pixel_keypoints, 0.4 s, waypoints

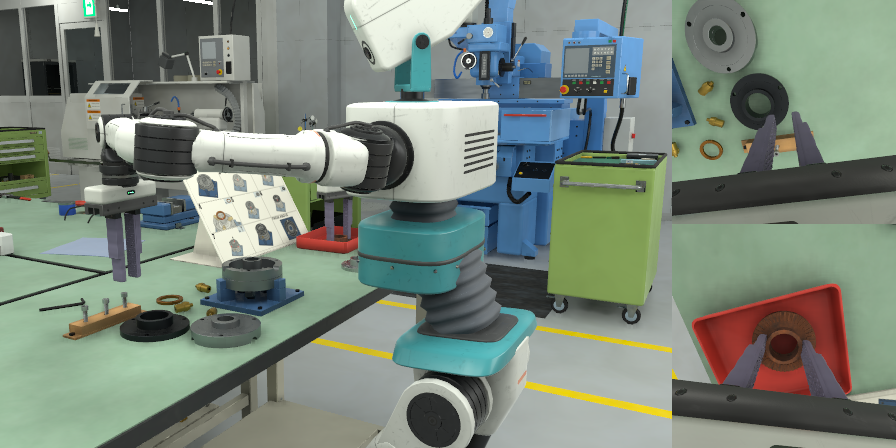R 8 36 1998, 1 98 20, -77 13 -62, 53. L -386 90 1238, 1 98 20, -50 17 -85, 25. Base. Camera 1256, 0 -98 -20

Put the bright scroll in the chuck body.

R502457500513514502490519498 L287476500 B500500500
